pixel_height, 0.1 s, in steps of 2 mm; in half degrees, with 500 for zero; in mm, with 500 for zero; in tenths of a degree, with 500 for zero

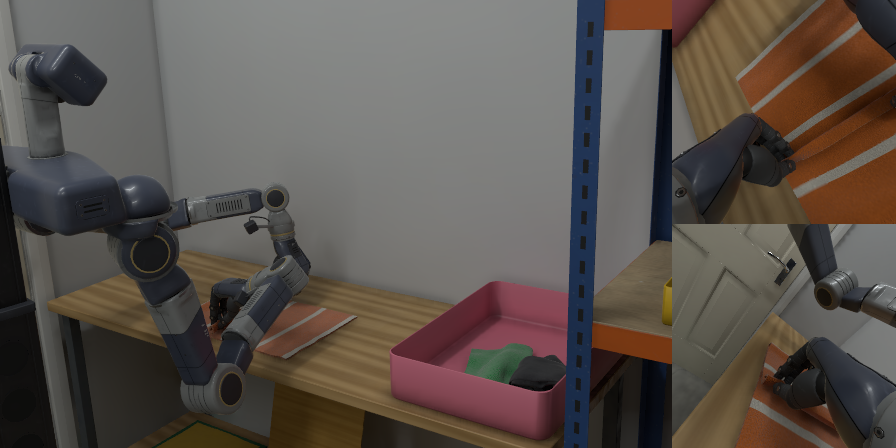R -296 690 1674, -37 89 26, -73 -46 51, 0, tips 16 38 124, 22 53 126, 4 52 125, -13 52 122, -30 54 110. L -171 690 1831, -38 89 27, -72 -46 51, 2, tips 16 -36 125, 22 -52 126, 4 -53 126, -13 -51 122, -29 -53 110. Base. Camera 1522, -1 28 96, 100 5 0

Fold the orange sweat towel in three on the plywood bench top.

R217320416490500487552t499472500i499529499m500528501r499529500l501530499 L278292416491500486552t499527500i499470500m501468500r499470501l501470499 B500500500
